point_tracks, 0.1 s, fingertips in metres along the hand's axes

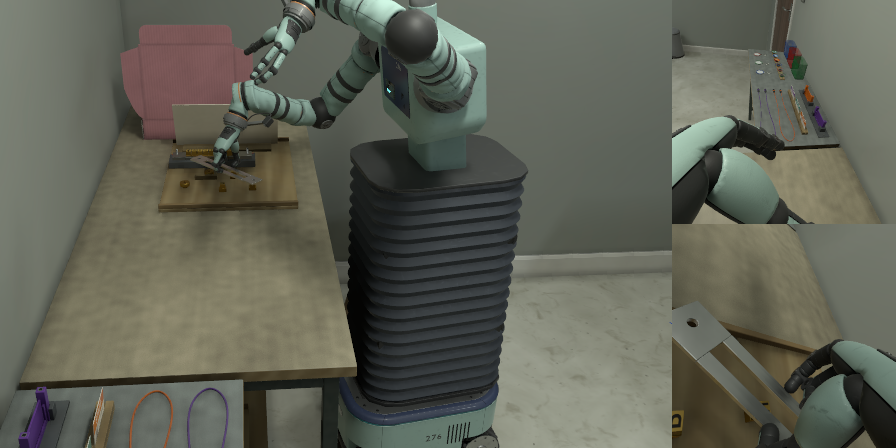R -286 -139 1990, -2 89 46, -58 36 -73, 21, tips 14 15 91, 14 61 92, 5 37 54. L -161 -308 1462, -79 56 25, -23 -65 72, 81, tips 13 10 103, 18 -89 104, 3 -89 105. Base. Camera 860, 2 -89 -46
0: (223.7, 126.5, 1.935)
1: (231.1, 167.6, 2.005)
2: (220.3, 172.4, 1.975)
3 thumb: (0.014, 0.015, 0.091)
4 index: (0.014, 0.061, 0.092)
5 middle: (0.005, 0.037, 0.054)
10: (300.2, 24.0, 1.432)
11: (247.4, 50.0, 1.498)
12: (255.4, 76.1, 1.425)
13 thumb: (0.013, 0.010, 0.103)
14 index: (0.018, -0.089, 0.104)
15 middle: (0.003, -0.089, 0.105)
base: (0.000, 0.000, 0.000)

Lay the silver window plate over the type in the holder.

0: (221.6, 123.6, 1.950)
1: (227.9, 165.8, 2.012)
2: (219.4, 168.1, 1.996)
3 thumb: (0.014, 0.024, 0.088)
4 index: (0.015, 0.051, 0.088)
5 middle: (0.005, 0.038, 0.053)
10: (300.3, 24.0, 1.432)
11: (247.5, 50.0, 1.498)
12: (255.5, 76.2, 1.425)
